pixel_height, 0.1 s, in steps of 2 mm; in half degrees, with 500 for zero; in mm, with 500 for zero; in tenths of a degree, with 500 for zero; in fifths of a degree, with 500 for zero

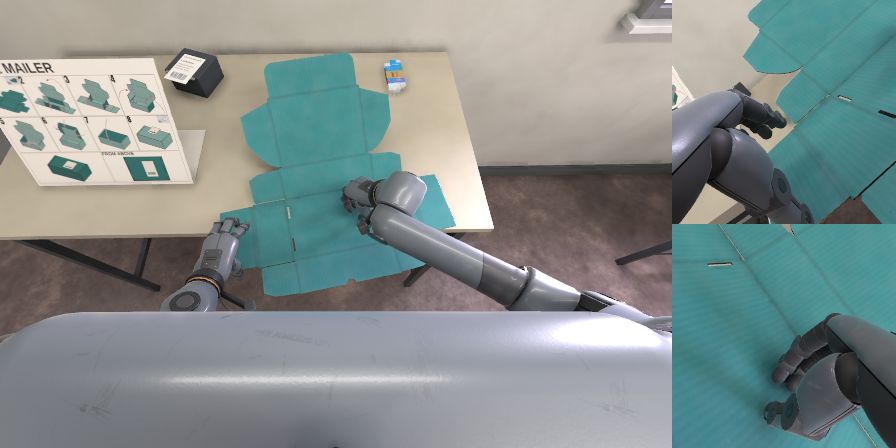R 54 664 340, 3 100 -4, -60 5 80, 20, tips 17 28 124, 25 64 125, 6 65 124, -14 65 121. L -221 634 224, 0 94 34, 0 34 -94, 96, tips 17 13 121, 29 -106 123, 6 -107 124, -18 -107 121. Base. Head 0 65. Camera 1485, 0 91 42, 100 0 0

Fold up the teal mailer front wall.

R356210410500500500501t500500500i500501500m500500501 L240250423t501500500i500500500m500500501 B500500500
